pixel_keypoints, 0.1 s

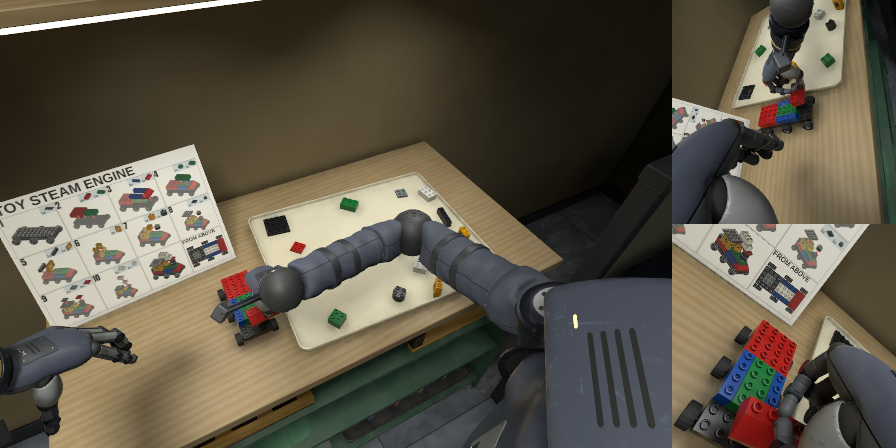R -156 173 863, -3 67 74, -46 -67 59, 0, tips 17 37 106, 19 52 108, 6 45 63, -10 42 56, -22 41 51. L -335 227 562, -2 71 71, -53 59 -60, 96, tips 15 12 123, 21 -106 124, 4 -106 125, -13 -107 122, -28 -104 102. Base. Camera 818, 2 -71 -71

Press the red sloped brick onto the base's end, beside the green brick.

R412580495420634496416623496t501506497i501495497m500500500r500501500l500500500 L216679500 B500500500
